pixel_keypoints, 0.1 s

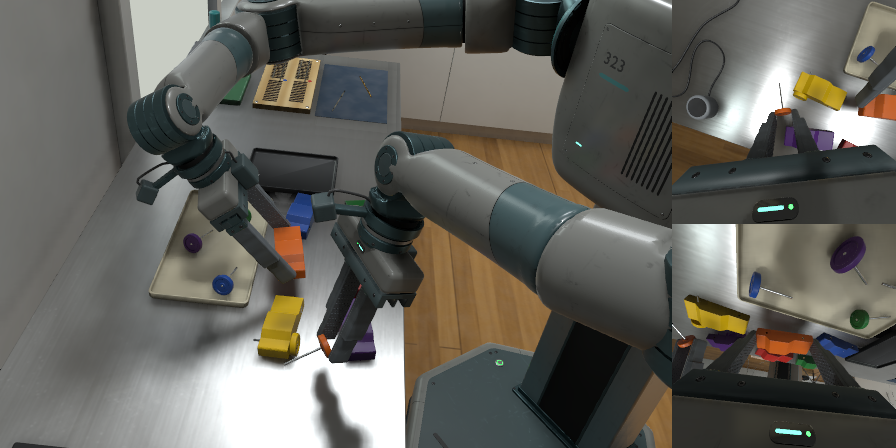R -78 34 954, 51 63 59, -13 -63 77, 99. L -2 147 817, -33 80 50, -39 -60 70, 28. Camera 1491, 8 -78 -62

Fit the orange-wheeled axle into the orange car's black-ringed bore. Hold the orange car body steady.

R395451497448567501443496492 L541531521500623515510654524
